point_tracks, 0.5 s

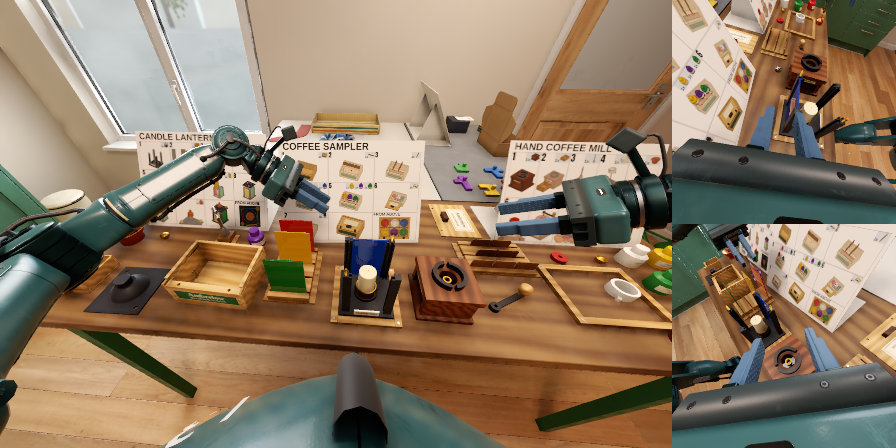R 291 -10 382, -71 12 70, 53 -55 64, 55. L -28 -46 492, 81 48 33, -7 64 -77, 26. Base. Camera 502, 0 -76 -65
0: (616.8, 204.5, 0.299)
1: (504.4, 229.5, 0.359)
2: (506.5, 206.0, 0.406)
10: (272.6, 171.7, 0.452)
11: (320.9, 208.2, 0.474)
12: (323.3, 196.2, 0.509)
base: (0.000, 0.000, 0.000)

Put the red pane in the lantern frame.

0: (616.8, 204.5, 0.299)
1: (504.4, 229.6, 0.359)
2: (506.5, 206.0, 0.406)
10: (233.3, 170.4, 0.492)
11: (279.5, 204.1, 0.513)
12: (284.3, 193.5, 0.548)
